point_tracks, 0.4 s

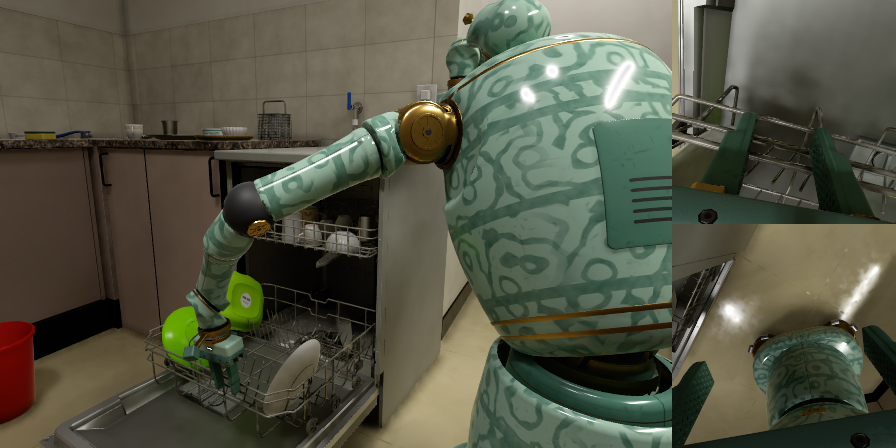R 311 -207 1047, 0 98 21, 98 -4 21, 110. L -245 363 925, 13 96 23, -84 -2 54, 40. Camera 743, 0 -98 -21
0: (460.3, 92.5, 1.021)
1: (433.5, 141.7, 1.033)
2: (480.1, 141.6, 1.060)
10: (215.8, 336.4, 0.897)
11: (217.2, 381.2, 0.942)
12: (235.8, 387.3, 0.909)

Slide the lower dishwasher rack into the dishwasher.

0: (460.3, 92.6, 1.022)
1: (433.6, 141.7, 1.033)
2: (480.1, 141.7, 1.061)
10: (218.0, 335.6, 0.900)
11: (218.9, 380.3, 0.945)
12: (237.4, 386.7, 0.912)
